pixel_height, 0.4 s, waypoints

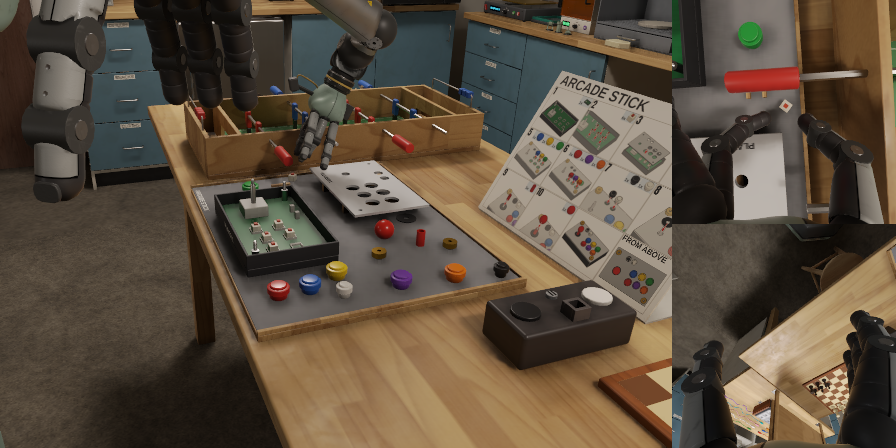R -93 90 310, 0 100 0, 23 0 97, 126, tips 0 -75 145, 23 74 147, 0 74 147, -23 74 147. L -61 432 1238, -46 87 -17, -23 7 97, 27, tips 0 24 145, 23 -102 129, 0 -21 147, -23 -102 129. Base. Camera 507, 1 44 90, 100 -2 0

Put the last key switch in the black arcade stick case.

R150112417 L294170035500500500499t500500500i500500500m500500500r500500500 B500500500
